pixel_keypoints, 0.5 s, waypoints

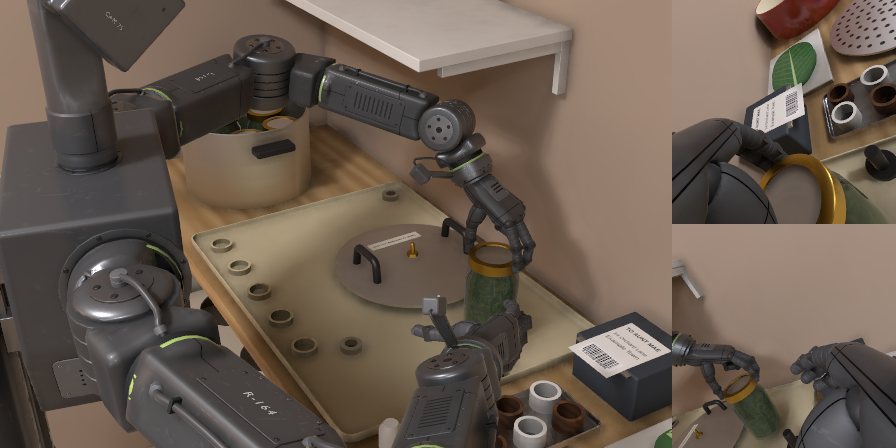R 149 110 1049, -31 -12 94, 94 -19 29, 81, tips 12 -20 98, 17 98 99, 3 99 100, -11 99 97, -24 96 79. L 229 46 1310, 2 88 48, -77 -29 56, 67, tips 13 1 105, 19 -79 106, 5 -79 106, -9 -36 47, -18 -35 42. Base. Camera 832, -3 -87 -49

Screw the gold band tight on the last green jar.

R647695516568655521648635511t501499500m500500500r500501499l500500500 L596418356565544347622547378t501461495i498521499m500520497r500500500l500500500 B500500500
